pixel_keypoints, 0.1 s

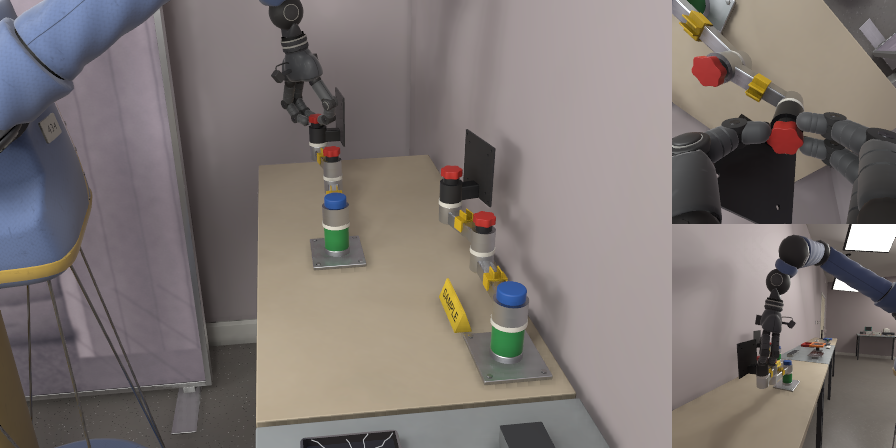R -46 -238 1647, 24 87 43, -67 -17 72, 28, tips 0 -26 158, 15 22 158, -15 28 159. Base. Camera 712, -3 -90 -44

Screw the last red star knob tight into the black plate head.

R466276500481350502477347498t500513493i500493497m500488496 B500500500
